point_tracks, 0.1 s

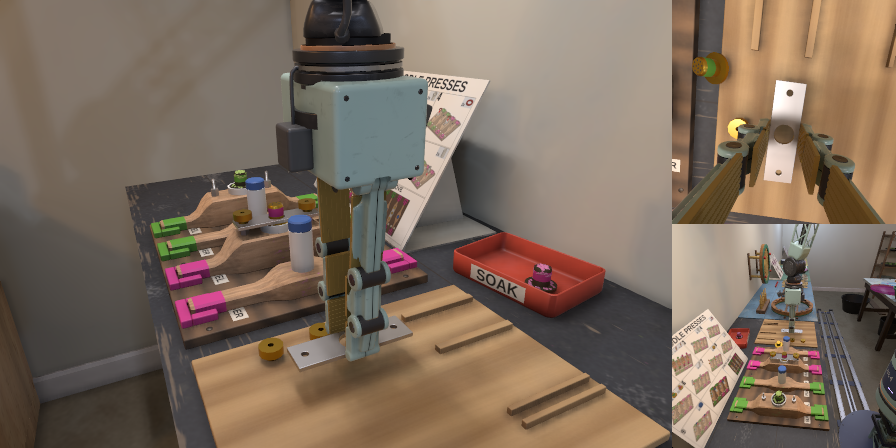R 15 99 487, 2 92 39, 42 34 -84, 35. Camera 329, -3 -93 -37
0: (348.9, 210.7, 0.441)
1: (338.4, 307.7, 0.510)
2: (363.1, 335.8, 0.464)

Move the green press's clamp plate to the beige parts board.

0: (349.8, 238.6, 0.451)
1: (343.1, 333.9, 0.514)
2: (363.0, 357.4, 0.476)
